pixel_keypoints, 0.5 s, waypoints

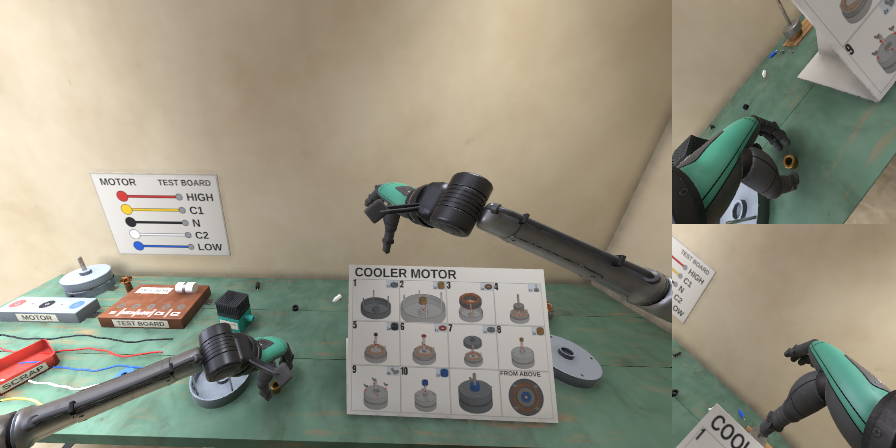R 90 -1 511, -16 55 82, -20 -83 52, 96, tips 15 -12 123, 21 106 124, 4 106 125, -13 107 122, -28 104 102. L -131 347 530, -1 93 36, -36 33 -87, 42, tips 15 -18 124, 24 -75 125, 6 -75 125, -10 -40 66, -21 -39 60. Base. Camera 1366, 1 -93 -37

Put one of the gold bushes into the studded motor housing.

R562440500t500500500i500500500m500500500r500500500l500500500 L436679512431761506449718516t500500500i500500500m500500500r500499500l501500500
